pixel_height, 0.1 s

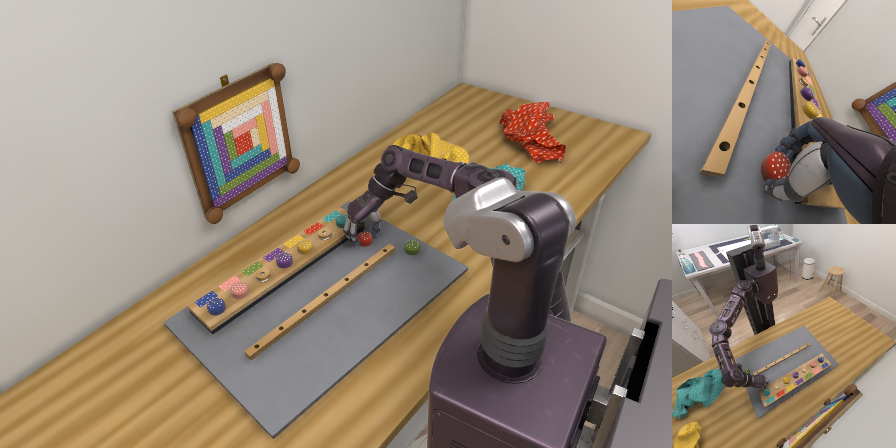R -8 853 996, -1 100 0, -93 -1 -36, 32, tips 13 15 105, 20 60 106, 6 61 106, -9 34 55, -18 32 50. Base. Camera 881, -6 63 78, 100 9 0

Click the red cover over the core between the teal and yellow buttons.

R363235029500501500485t502514496i499494498m499494497r500500498l501500499 B500500500
